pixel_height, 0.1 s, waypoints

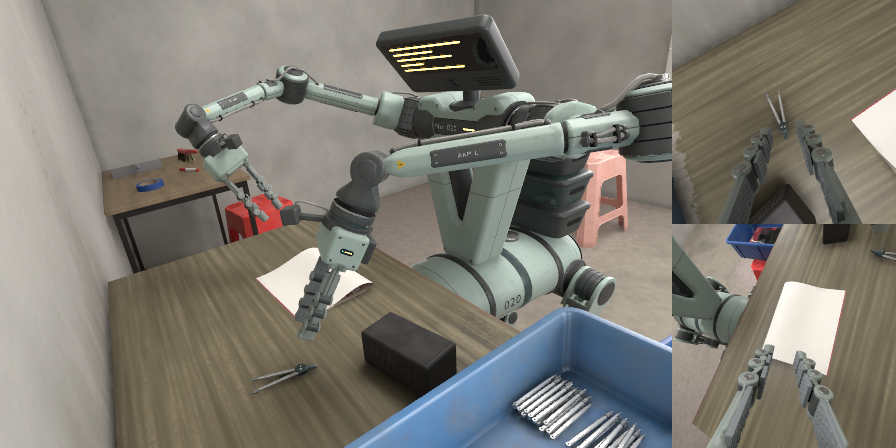R -191 297 864, 55 82 -17, -72 37 -58, 30. L -91 363 524, -49 87 -8, -17 -1 98, 34. Camera 454, -5 38 92, 99 13 0

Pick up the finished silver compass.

R269210156496473527500 L299340058500498499500
